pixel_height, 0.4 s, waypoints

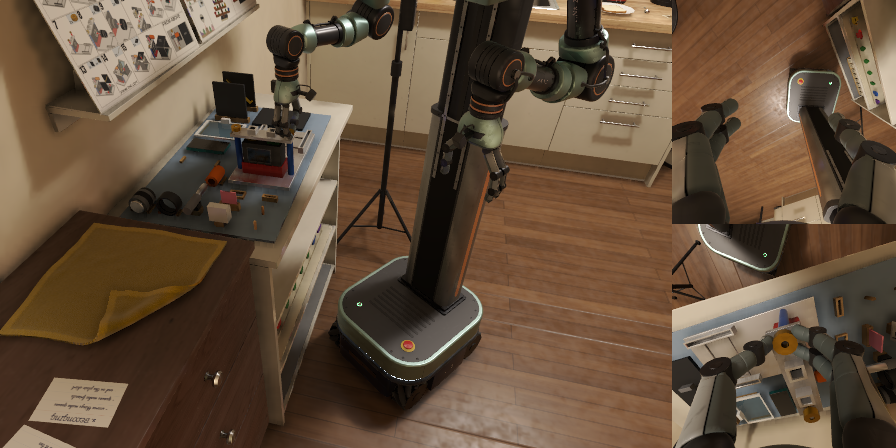R -112 626 1163, 0 100 -2, -43 -2 -90, 18, tips 0 -19 145, 12 16 147, -12 17 146. L 282 535 803, 0 100 0, -66 0 75, 100, tips 0 60 146, 12 -58 147, -12 -58 147. Base. Camera 789, 2 63 77, 100 -2 0

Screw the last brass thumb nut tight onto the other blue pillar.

R288130161500608500485t500507498i500495498m500496499 L467179254500500500501t500499500i500500500m500500500 B500500500
